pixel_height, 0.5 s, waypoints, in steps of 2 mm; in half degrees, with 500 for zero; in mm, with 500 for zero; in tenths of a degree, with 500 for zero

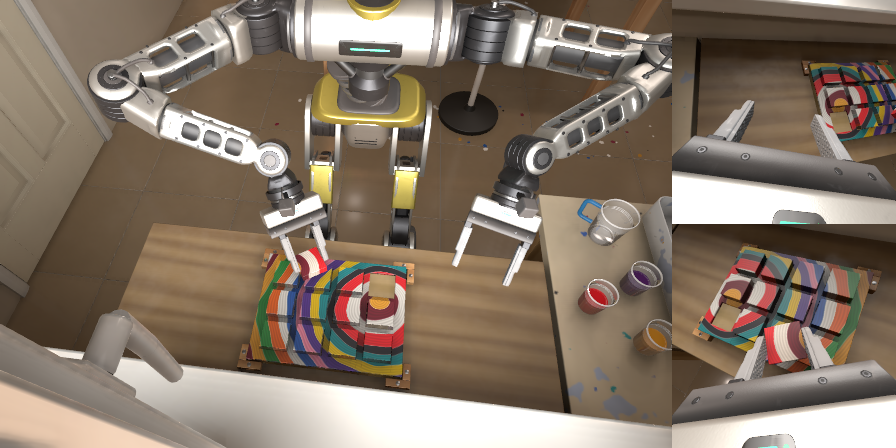R -63 765 412, 29 75 -60, -90 0 -44, 49. L 246 709 361, -31 70 -64, -90 0 43, 80. Base. Camera 1643, -1 84 54, 100 2 0

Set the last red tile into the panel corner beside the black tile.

R354267439500432499490 L481268467 B500500500
